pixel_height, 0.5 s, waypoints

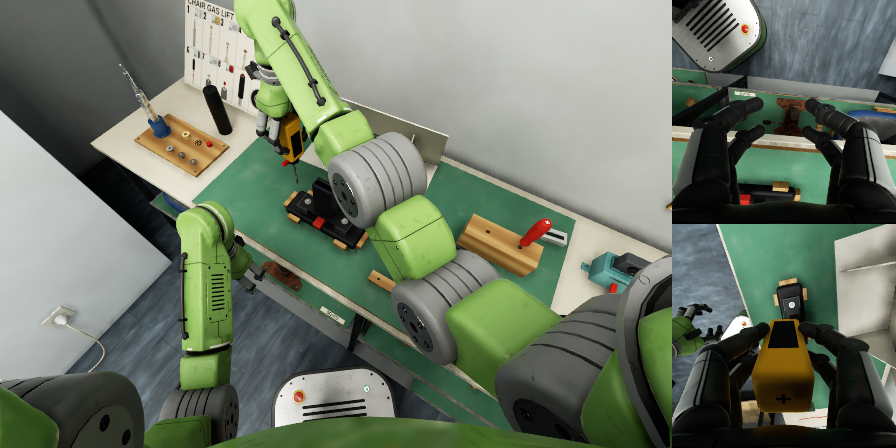R -101 494 499, 0 100 -1, 67 1 75, 30, tips 19 -23 146, 18 24 146, -18 26 146, -18 -25 146. L -230 737 275, 0 100 0, -89 0 46, 46, tips 18 31 147, 18 -31 147, -18 -31 147, -18 31 146. Base. Camera 816, 0 87 50, 100 0 0

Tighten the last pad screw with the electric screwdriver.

R288138322500500500485t499531485i503455475m502452471r502547471 L242276078500500500501t500500500i500499500m500499500r500501500 B426410579
